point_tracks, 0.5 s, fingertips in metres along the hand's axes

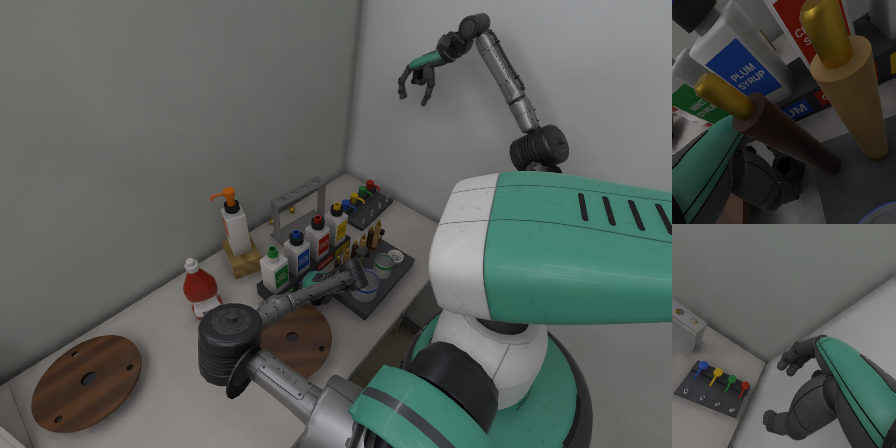R 226 -369 901, -7 72 69, -74 -50 46, 53, tips 15 13 124, 24 80 126, 7 81 125, -10 40 66, -22 39 59. L -55 213 907, -7 72 69, 88 36 -29, 34, tips 15 -21 124, 24 -70 125, 6 -71 125, -10 -40 66, -22 -39 59. Base. Camera 800, 7 -72 -69
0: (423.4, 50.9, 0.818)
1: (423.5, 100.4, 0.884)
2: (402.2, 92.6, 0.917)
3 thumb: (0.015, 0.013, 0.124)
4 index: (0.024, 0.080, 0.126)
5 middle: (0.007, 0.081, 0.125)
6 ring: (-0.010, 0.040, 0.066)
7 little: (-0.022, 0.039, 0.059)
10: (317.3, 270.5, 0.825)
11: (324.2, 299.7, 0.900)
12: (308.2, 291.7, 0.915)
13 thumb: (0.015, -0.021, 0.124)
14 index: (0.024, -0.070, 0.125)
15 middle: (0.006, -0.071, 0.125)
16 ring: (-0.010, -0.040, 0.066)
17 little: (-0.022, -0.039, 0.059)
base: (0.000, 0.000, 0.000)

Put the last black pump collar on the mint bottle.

0: (423.4, 50.8, 0.818)
1: (423.4, 100.4, 0.884)
2: (402.2, 92.6, 0.917)
4 index: (0.024, 0.080, 0.125)
5 middle: (0.006, 0.082, 0.125)
7 little: (-0.021, 0.039, 0.059)
10: (317.6, 264.0, 0.806)
11: (322.2, 293.1, 0.883)
12: (310.6, 287.4, 0.895)
13 thumb: (0.016, -0.030, 0.123)
14 index: (0.023, -0.065, 0.124)
15 middle: (0.006, -0.066, 0.124)
16 ring: (-0.010, -0.040, 0.060)
17 little: (-0.020, -0.040, 0.055)
